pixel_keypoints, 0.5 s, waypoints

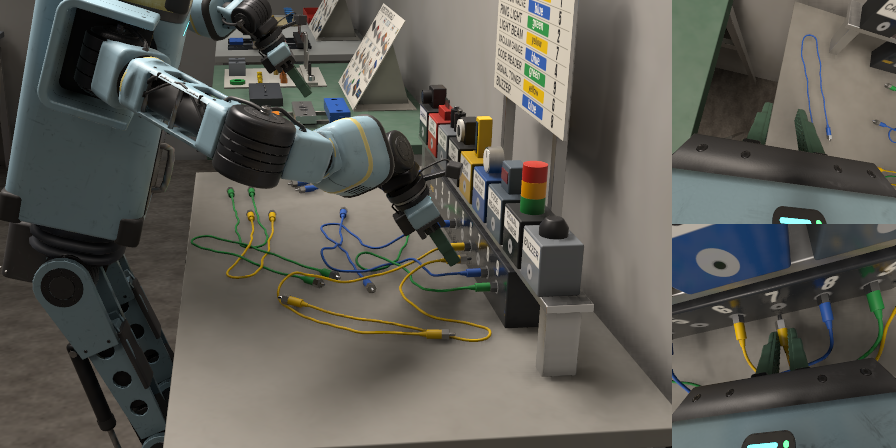R 193 53 1634, 54 78 32, 10 32 -94, 13. L -71 -310 2227, 56 76 33, 10 33 -94, 33. Base. Camera 649, 0 -94 -33

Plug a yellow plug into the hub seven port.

R579462499615542495616548503 L438233500 B500500500
